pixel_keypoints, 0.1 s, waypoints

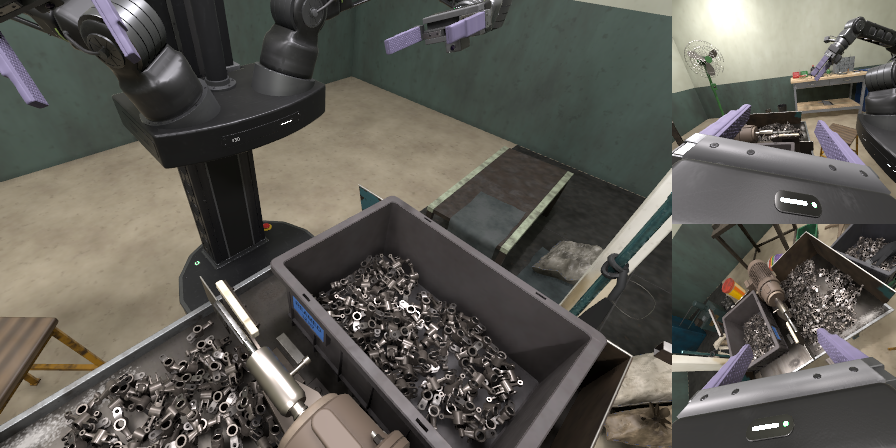R -301 -179 405, 47 87 16, -87 49 -8, 110. L 141 -309 576, -69 52 -50, -67 -21 71, 110. Camera 640, 3 -74 -68

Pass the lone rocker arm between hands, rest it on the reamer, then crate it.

R191134502 L617198499551234498618215501
